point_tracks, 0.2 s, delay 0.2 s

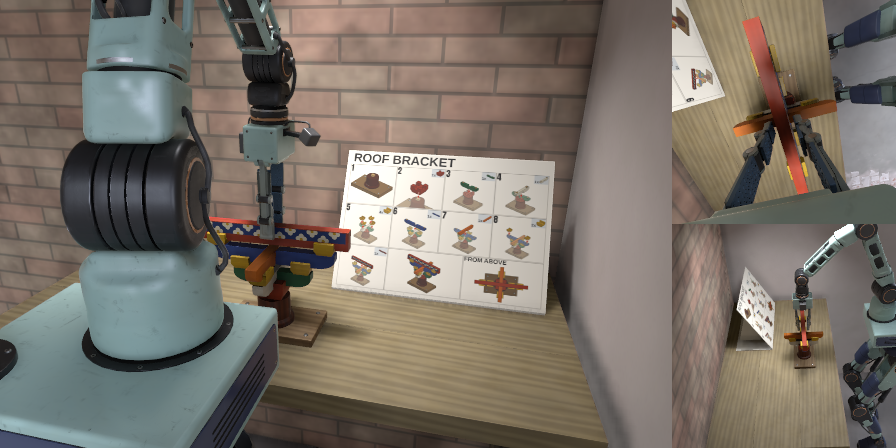R -117 -1 898, -2 94 34, -24 33 -91, 35. Base. Camera 524, 0 -94 -35
0: (269.5, 157.5, 0.857)
1: (276.2, 217.6, 0.923)
2: (265.3, 227.4, 0.873)
base: (0.000, 0.000, 0.000)

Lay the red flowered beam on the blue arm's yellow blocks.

0: (266.1, 129.7, 0.829)
1: (273.2, 193.8, 0.895)
2: (261.9, 202.5, 0.845)
